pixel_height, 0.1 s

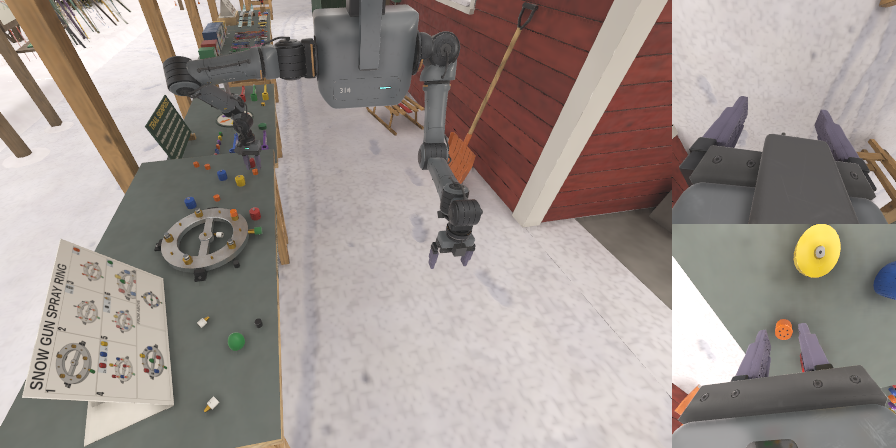R -402 791 1235, 0 100 0, -100 0 5, 40. L 332 785 643, 0 100 0, -100 0 -8, 94. Base. Camera 832, -2 69 73, 100 3 0

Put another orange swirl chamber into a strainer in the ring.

R253168027 L447261048
